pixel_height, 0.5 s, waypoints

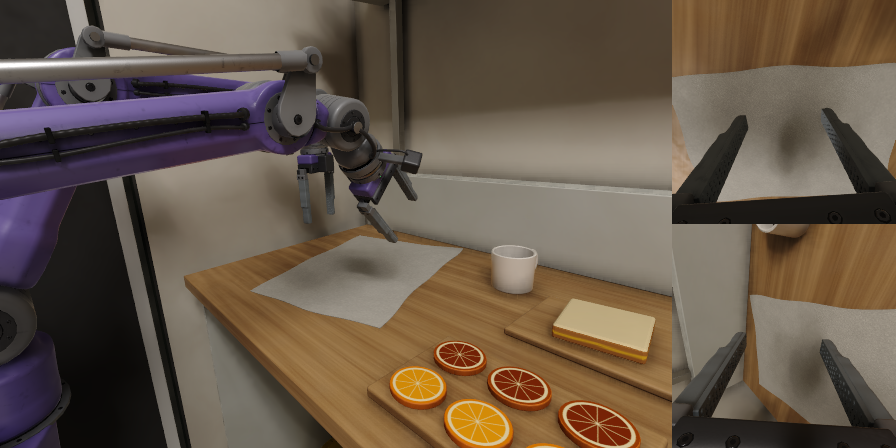R 108 161 646, 45 71 54, -50 70 -50, 80. L -51 189 831, 0 100 0, 56 0 83, 80. Camera 310, -2 25 97, 100 7 0

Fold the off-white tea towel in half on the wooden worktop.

R399214145498486494500 L319214114500503500500
